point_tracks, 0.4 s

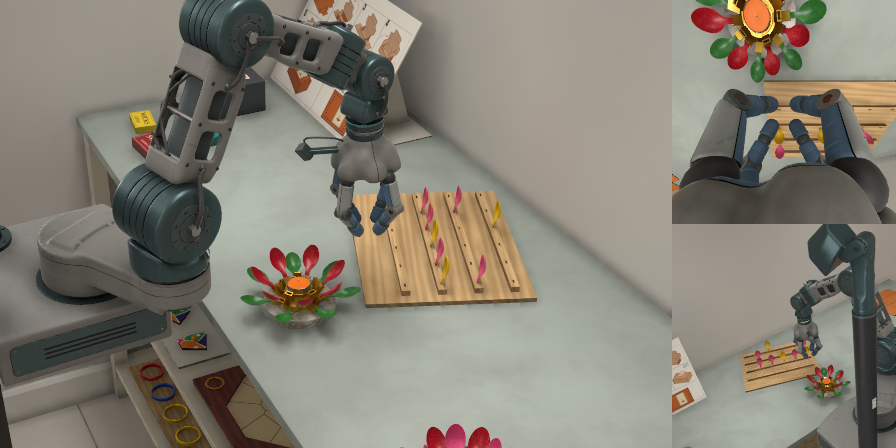R 50 -6 1796, 3 85 53, 65 -42 64, 28, tips 0 -24 157, 24 0 158, 0 24 157, -24 0 157. Base. Camera 1085, 1 -85 -53
0: (364.5, 154.5, 1.733)
1: (356.5, 225.5, 1.781)
2: (375.1, 213.2, 1.812)
3: (0.000, -0.024, 0.157)
4: (0.024, 0.000, 0.158)
5: (0.000, 0.024, 0.157)
6: (-0.024, 0.000, 0.157)
base: (0.000, 0.000, 0.000)

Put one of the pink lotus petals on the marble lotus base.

0: (426.6, 152.8, 1.786)
1: (422.2, 222.0, 1.835)
2: (439.3, 208.7, 1.864)
3: (0.000, -0.023, 0.157)
4: (0.024, 0.000, 0.157)
